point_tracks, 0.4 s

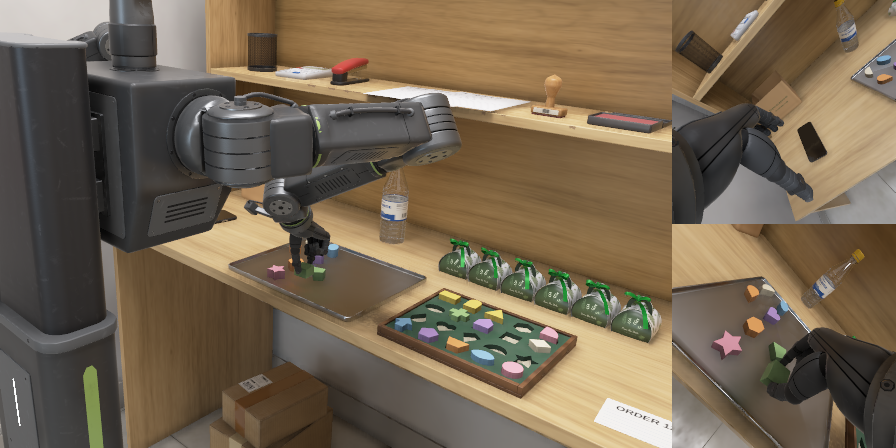R -63 82 1261, -5 94 33, 53 -26 81, 15, tips 13 20 104, 13 57 105, 6 37 58, -8 34 52, -18 33 47. L -404 -234 1428, -5 94 33, -66 22 -72, 81, tips 13 10 103, 18 -89 104, 3 -90 105, -11 -90 102, -24 -88 86. Base. Camera 552, 5 -94 -33
0: (305.7, 207.3, 1.222)
1: (298.7, 266.6, 1.247)
2: (308.6, 261.3, 1.276)
3: (0.013, 0.020, 0.104)
4: (0.013, 0.057, 0.105)
5: (0.006, 0.037, 0.058)
6: (-0.008, 0.034, 0.052)
7: (-0.018, 0.033, 0.047)
10: (155.4, 66.8, 1.389)
11: (138.3, 122.9, 1.392)
12: (176.3, 118.6, 1.464)
13: (0.013, 0.010, 0.103)
14: (0.018, -0.089, 0.104)
15: (0.003, -0.090, 0.105)
16: (-0.011, -0.090, 0.102)
17: (-0.024, -0.088, 0.086)
base: (0.000, 0.000, 0.000)

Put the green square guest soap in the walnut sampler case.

0: (362.3, 212.2, 1.169)
1: (355.3, 272.9, 1.200)
2: (360.8, 269.8, 1.216)
3: (0.014, 0.026, 0.103)
4: (0.013, 0.050, 0.104)
5: (0.006, 0.037, 0.056)
6: (-0.009, 0.034, 0.050)
7: (-0.018, 0.034, 0.045)
10: (155.7, 66.7, 1.388)
11: (138.6, 122.9, 1.391)
12: (176.6, 118.5, 1.463)
